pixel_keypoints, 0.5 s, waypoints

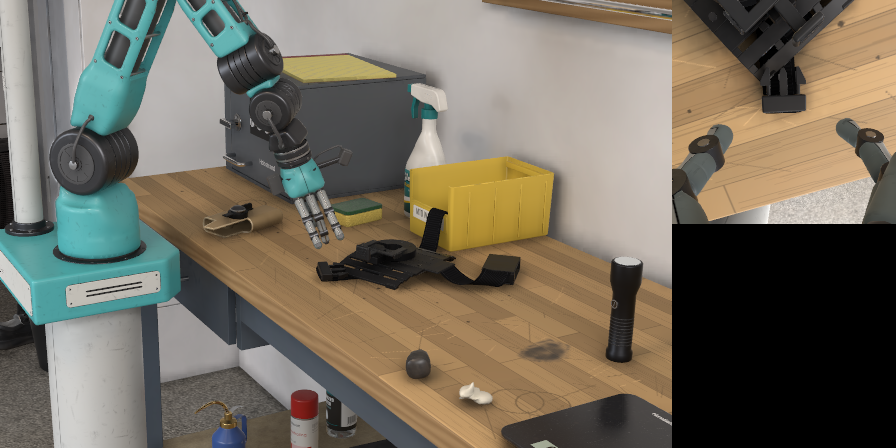R -30 7 1891, 30 88 37, 24 31 -92, 69, tips 0 -42 122, 19 84 110, 0 41 123, -19 84 110. Camera 667, 1 -95 -30

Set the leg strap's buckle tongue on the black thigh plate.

R470470508481547510491578516t500503500i500500500m500495500r500500500
